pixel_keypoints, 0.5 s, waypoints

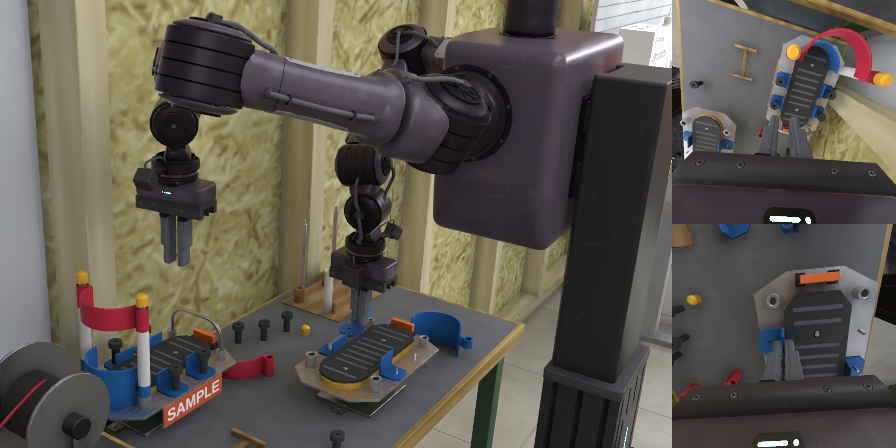R 42 168 1468, -6 94 35, 84 23 -49, 2. L -239 48 1243, -5 94 34, -92 -18 35, 13. Base. Camera 760, 5 -94 -34

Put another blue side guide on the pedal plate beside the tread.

R527551502518642501527646503 L340432500 B500500500
